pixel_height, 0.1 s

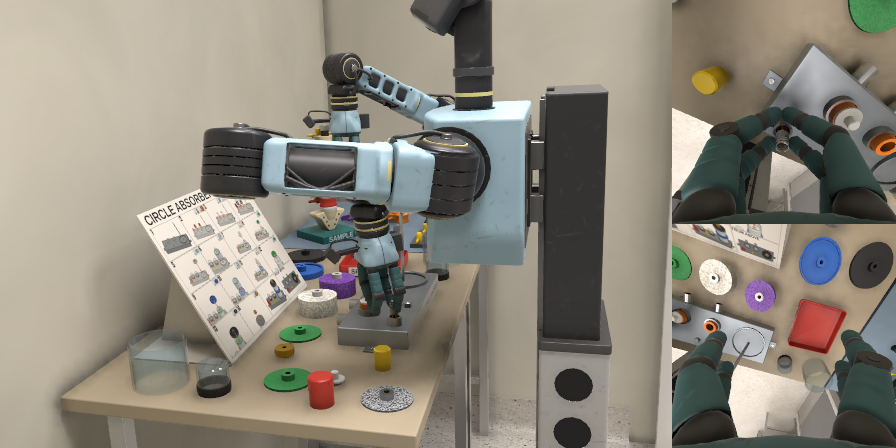R 12 244 1529, -1 100 0, -5 0 100, 112, tips 19 -66 131, 19 66 131, -19 66 131, -19 -66 131. L 61 430 1172, 10 99 5, -29 -2 96, 0, tips 19 5 130, 19 -9 130, -19 -16 131, -19 12 132. Base. Camera 506, -1 23 97, 100 5 0

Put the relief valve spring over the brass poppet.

R346170262t500500500i500500500m500500500r500500500 L383307069t500500500i500501500m500507498r500493498 B500500500
